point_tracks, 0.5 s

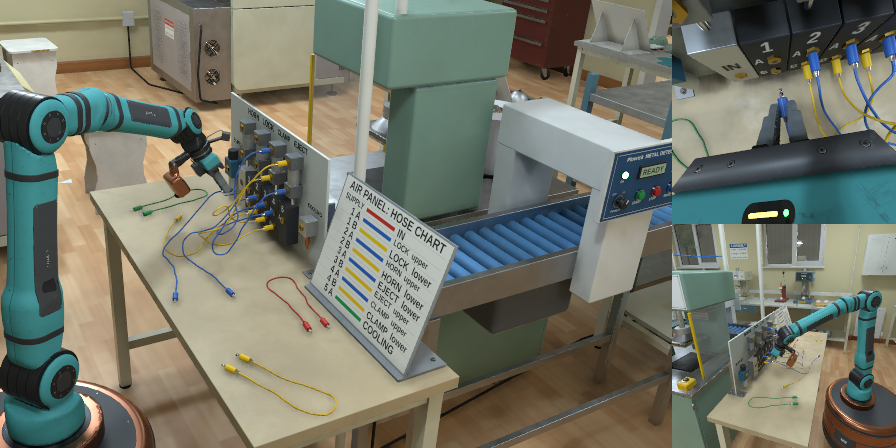R -323 -106 2146, 43 74 52, 49 29 -82, 12. Camera 984, 5 -90 -44
0: (202.0, 154.1, 2.084)
1: (221.7, 185.2, 2.159)
2: (225.8, 187.9, 2.133)

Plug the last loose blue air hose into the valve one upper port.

0: (208.2, 156.7, 2.099)
1: (228.8, 188.2, 2.168)
2: (231.4, 189.7, 2.151)
